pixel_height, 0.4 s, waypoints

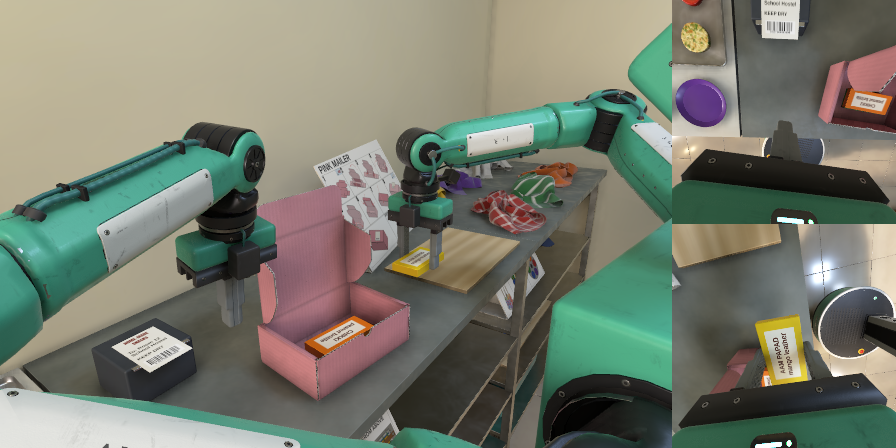R 144 357 810, 1 100 1, 76 0 -65, 54. L -145 299 521, -9 99 10, 72 -1 69, 0. Base. Camera 501, -1 33 94, 100 4 0

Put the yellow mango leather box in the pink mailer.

R346282140499512500491 L230314201500500500501 B500500500
